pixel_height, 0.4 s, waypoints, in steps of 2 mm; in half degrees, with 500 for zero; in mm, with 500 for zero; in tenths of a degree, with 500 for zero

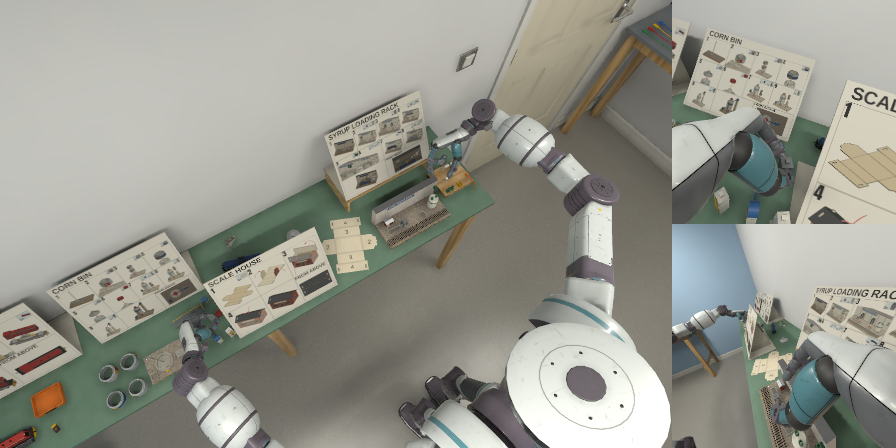R 341 1265 810, -12 71 -69, -99 -1 15, 26, tips 22 26 153, 22 90 154, 9 54 93. L -498 1419 306, 37 71 60, 86 -2 -51, 3, tips 22 -42 153, 24 -75 155, 9 -56 80. Base. Camera 2392, -3 90 43, 100 4 0

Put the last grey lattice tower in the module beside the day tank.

R440171563500500500501t500500500i499499500m500500500 L201314539500500500497t501492498i501508498m500500499
